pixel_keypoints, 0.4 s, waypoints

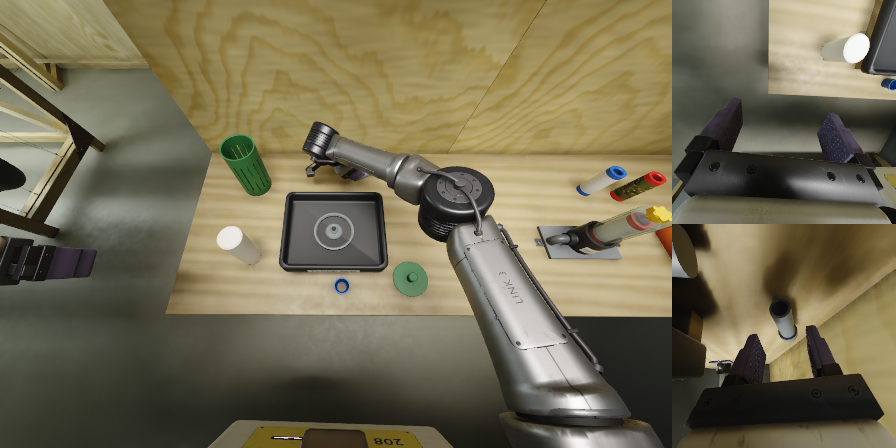R 55 -172 686, 53 14 84, -37 -85 37, 52. L -403 49 312, 4 19 98, 99 10 -6, 94. Base. Head 2 66. Camera 622, 0 -41 -91

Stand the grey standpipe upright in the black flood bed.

R498393516524430514514404513 L092543501249557500176544501 B500500500
